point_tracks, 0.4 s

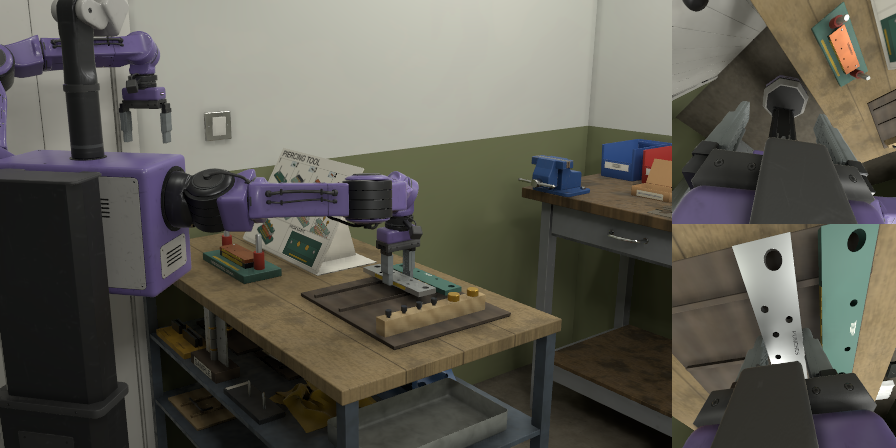R 147 126 1769, 1 97 25, 84 -15 52, 50. L -468 -214 1842, 1 97 26, 97 5 -23, 94. Base. Camera 621, -1 -97 -26
0: (397.3, 227.2, 1.738)
1: (385.0, 278.6, 1.751)
2: (408.5, 273.2, 1.787)
10: (142.6, 87.3, 1.811)
11: (167.4, 137.0, 1.829)
12: (125.3, 135.9, 1.855)
base: (0.000, 0.000, 0.000)

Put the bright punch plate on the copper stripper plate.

0: (372.8, 180.7, 1.737)
1: (362.4, 232.1, 1.752)
2: (382.9, 228.4, 1.783)
10: (141.1, 87.1, 1.810)
11: (166.2, 136.8, 1.827)
12: (124.1, 135.8, 1.853)
